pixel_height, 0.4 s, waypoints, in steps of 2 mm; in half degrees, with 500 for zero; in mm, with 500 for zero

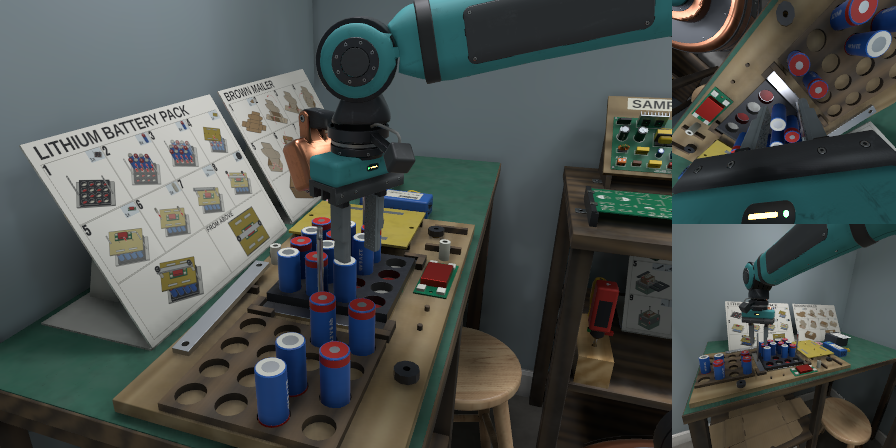R 24 274 595, 0 100 0, -75 0 -66, 40. Camera 1217, 0 38 92, 100 1 0

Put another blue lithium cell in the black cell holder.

R334307468500500500500
